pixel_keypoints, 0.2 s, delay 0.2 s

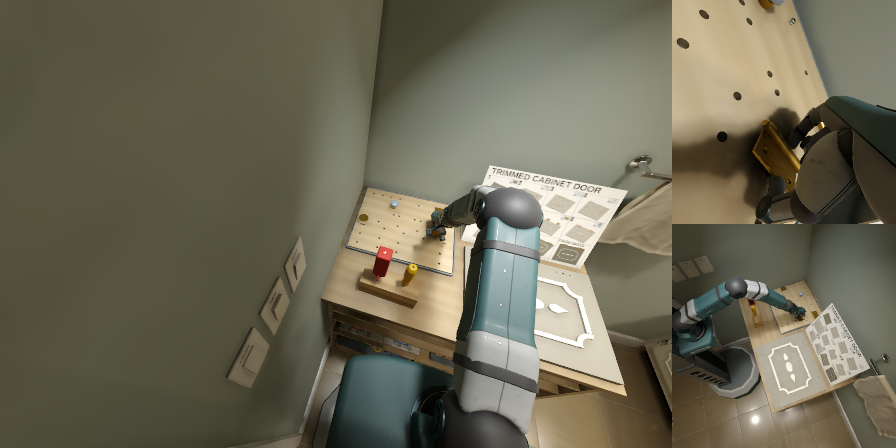R 413 36 1020, 25 69 68, -4 -70 72, 23, tips 16 21 106, 17 73 108, 6 44 63. Base. Camera 837, 0 -63 -78

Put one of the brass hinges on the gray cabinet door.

R601480500603520495598505504t499497500i500503500m500500500 B500500500
